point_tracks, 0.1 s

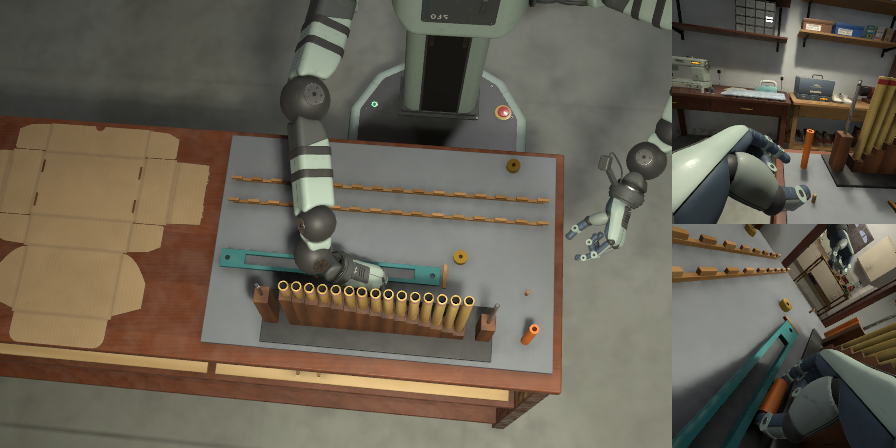R 64 122 1690, 5 38 92, 99 10 -10, 23, tips 13 14 104, 13 62 105, 5 37 59, -9 34 53. L 451 41 1574, -77 43 46, -23 -87 43, 20, tips 13 -17 104, 13 -62 105, 5 -37 62, -9 -34 55. Base. Camera 1664, -5 -33 -94
0: (366.0, 263.7, 1.579)
1: (356.4, 282.4, 1.692)
2: (377.5, 284.7, 1.688)
3: (0.013, 0.014, 0.104)
4: (0.013, 0.062, 0.105)
5: (0.005, 0.037, 0.059)
6: (-0.009, 0.034, 0.053)
10: (635.2, 217.1, 1.519)
11: (571.4, 235.6, 1.583)
12: (578.9, 254.2, 1.566)
13: (0.013, -0.017, 0.104)
14: (0.013, -0.062, 0.105)
15: (0.005, -0.037, 0.062)
16: (-0.009, -0.034, 0.055)
base: (0.000, 0.000, 0.000)

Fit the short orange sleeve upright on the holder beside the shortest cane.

0: (365.0, 257.1, 1.562)
1: (359.1, 276.8, 1.674)
2: (372.9, 278.3, 1.671)
3: (0.013, 0.022, 0.103)
4: (0.014, 0.055, 0.104)
5: (0.005, 0.037, 0.057)
6: (-0.009, 0.034, 0.051)
10: (635.2, 217.0, 1.518)
11: (571.4, 235.5, 1.582)
12: (578.9, 254.2, 1.566)
13: (0.013, -0.017, 0.105)
